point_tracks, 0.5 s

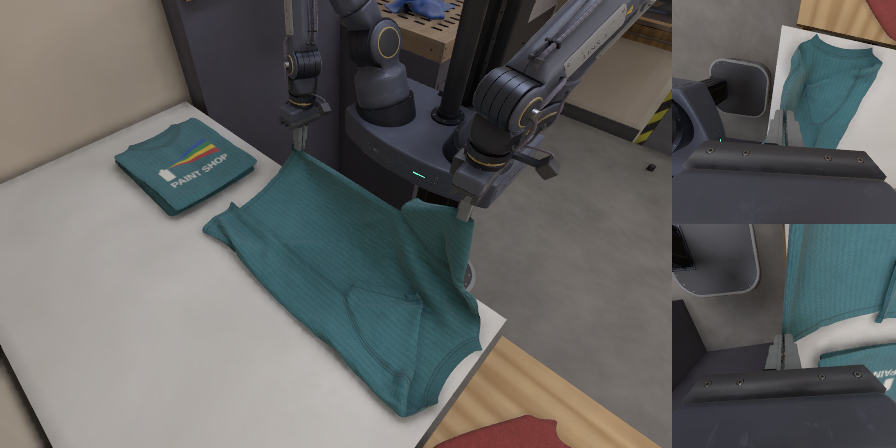R -100 -218 1076, -11 73 68, -68 45 -59, 2. L 232 -22 697, -1 66 75, -62 59 -52, 4. Base. Camera 756, 0 -66 -75
0: (300.7, 103.2, 0.994)
1: (301.6, 142.6, 1.082)
2: (295.6, 145.2, 1.069)
10: (484.3, 158.2, 0.607)
11: (461.5, 214.7, 0.691)
12: (467.5, 207.1, 0.703)
base: (0.000, 0.000, 0.000)

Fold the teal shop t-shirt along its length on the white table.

0: (298.9, 103.7, 0.991)
1: (301.1, 142.6, 1.082)
2: (294.2, 145.8, 1.067)
10: (481.8, 160.9, 0.606)
11: (460.3, 216.2, 0.692)
12: (465.6, 209.7, 0.702)
